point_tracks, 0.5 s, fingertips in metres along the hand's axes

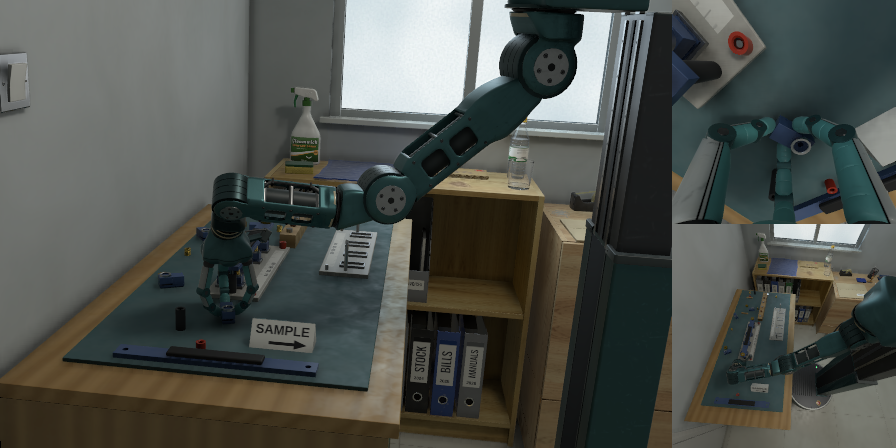R -205 152 1355, -5 95 31, 27 31 -91, 25, tips 0 -21 152, 18 10 152, -19 11 152. Base. Camera 1409, 5 -96 -27
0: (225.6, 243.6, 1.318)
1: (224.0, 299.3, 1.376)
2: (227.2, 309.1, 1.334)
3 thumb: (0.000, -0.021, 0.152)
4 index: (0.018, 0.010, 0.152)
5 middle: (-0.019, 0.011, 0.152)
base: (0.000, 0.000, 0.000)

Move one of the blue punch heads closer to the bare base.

0: (225.6, 244.8, 1.319)
1: (224.5, 302.0, 1.369)
2: (226.6, 308.5, 1.342)
3 thumb: (0.000, -0.019, 0.151)
4 index: (0.015, 0.010, 0.151)
5 middle: (-0.016, 0.010, 0.151)
